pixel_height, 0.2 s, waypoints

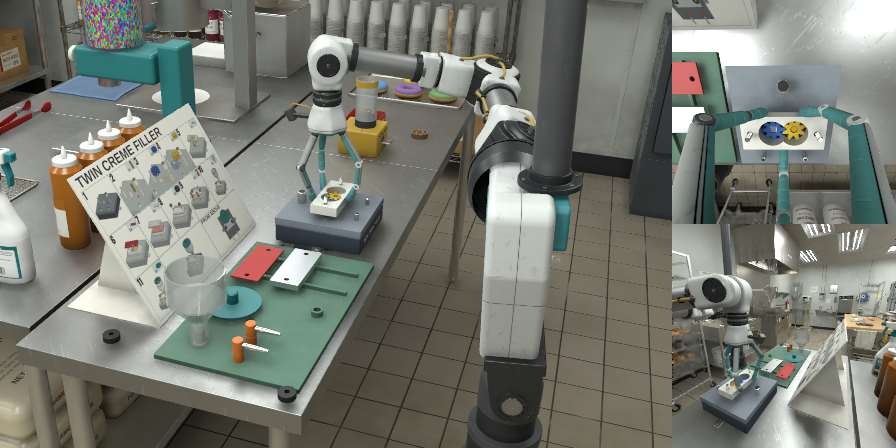R -2 723 1534, 2 100 -2, 76 0 65, 65, tips 0 -35 198, 30 16 198, -42 24 200. Base. Camera 808, 1 46 89, 100 -2 0

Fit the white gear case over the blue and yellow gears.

R326195078500500500485t500503500i492504499m518489497 B500500500
